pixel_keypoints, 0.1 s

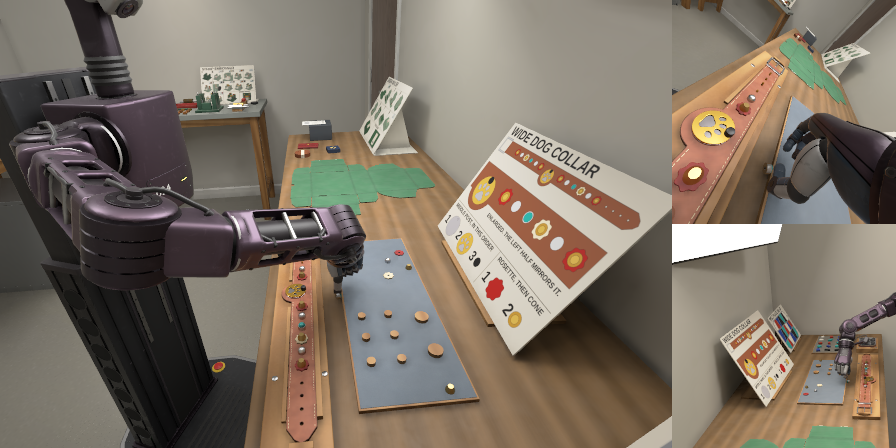R 6 118 684, 3 88 48, 9 -48 87, 10, tips 14 23 90, 14 55 92, 5 36 62, -8 34 55, -18 32 50. Camera 1339, -4 -88 -48

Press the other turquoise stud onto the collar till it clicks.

R501509500502594504503582496t500500501i500499500m500500500r500499499l500500500
